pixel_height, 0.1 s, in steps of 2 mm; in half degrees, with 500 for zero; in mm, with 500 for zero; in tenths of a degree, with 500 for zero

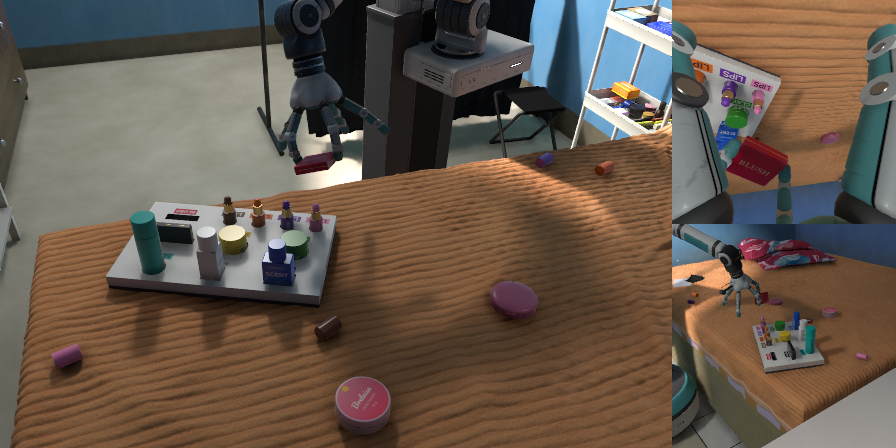R -12 572 1030, 22 93 -31, 77 -36 -52, 158, tips 0 -119 127, 112 -36 129, 69 95 129, -36 52 146, -62 -22 147. Base. Camera 1398, 0 59 81, 100 -1 0

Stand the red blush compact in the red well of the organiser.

R320148418494525485500t500499500i500500500m500500500r498485499l507513500 B500500500
